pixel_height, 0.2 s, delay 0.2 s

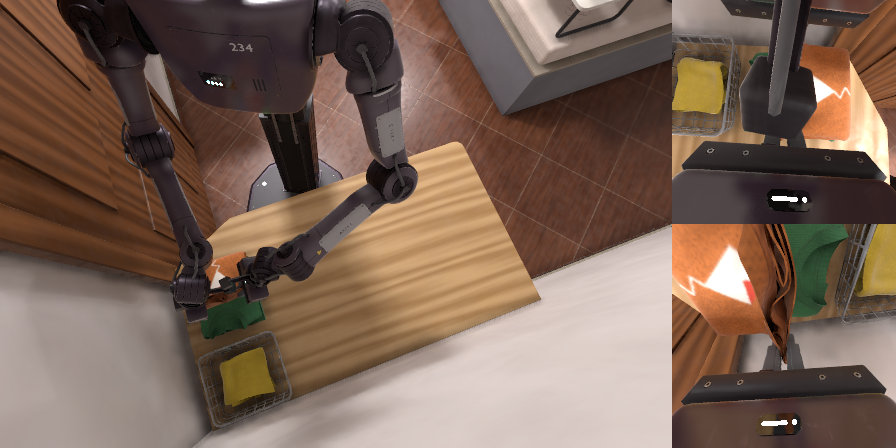R -376 1010 38, -30 94 -17, 33 -6 -94, 7. L -252 1012 82, -49 84 -23, -33 6 94, 8. Base. Camera 1159, 1 96 26, 100 -1 0

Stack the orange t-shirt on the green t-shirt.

R194307146501500500498 L241291144501500500498 B500500500
